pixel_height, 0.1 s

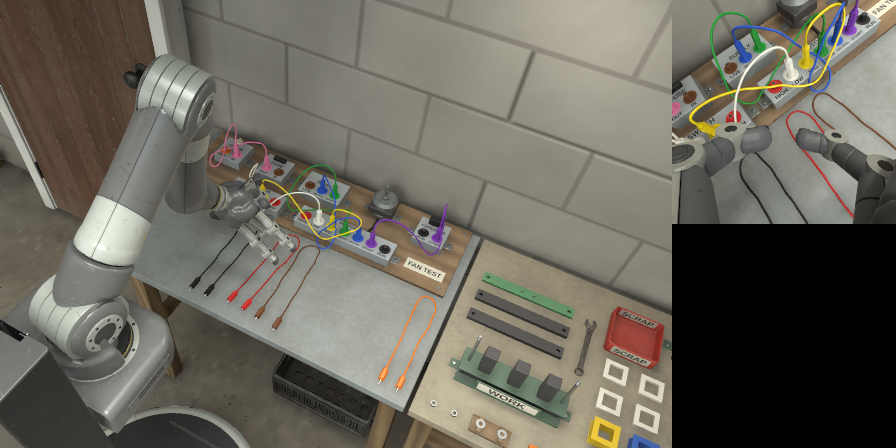R -100 1148 982, 60 69 39, 38 19 -91, 22, tips 0 -24 158, 30 125 156, 0 21 160, -30 125 157. Base. Camera 1289, 5 77 64, 100 -6 0

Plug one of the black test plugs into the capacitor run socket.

R256218138497487524500t500500500i500500500m500501500r500500500 B500500500
